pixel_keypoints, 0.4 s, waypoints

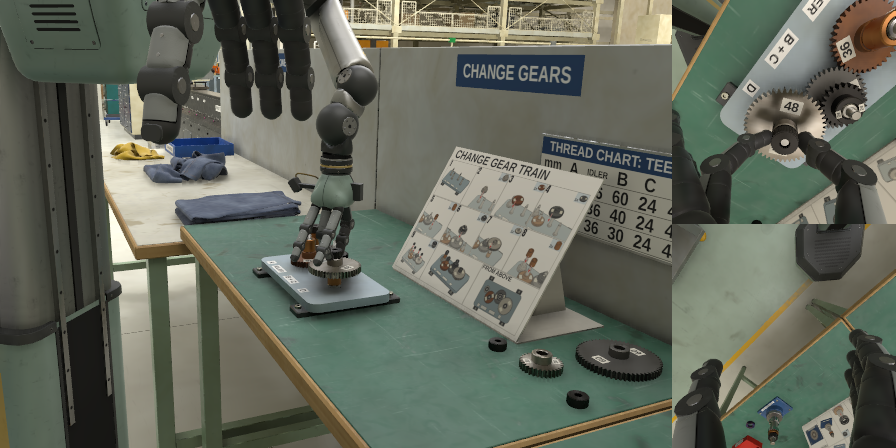R -67 -74 397, -2 97 25, 28 -23 93, 126, tips 0 -75 145, 23 74 147, 0 74 147, -23 74 147. L -3 48 1218, -2 97 25, 49 -20 85, 23, tips 0 22 145, 23 -100 131, 0 -19 146, -23 -99 132. Base. Camera 450, 2 -97 -25

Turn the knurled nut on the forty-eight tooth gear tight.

R385082499327331500435309500 L499443500503535491492538509t500468484i500510508m500544472r500508506 B500500500
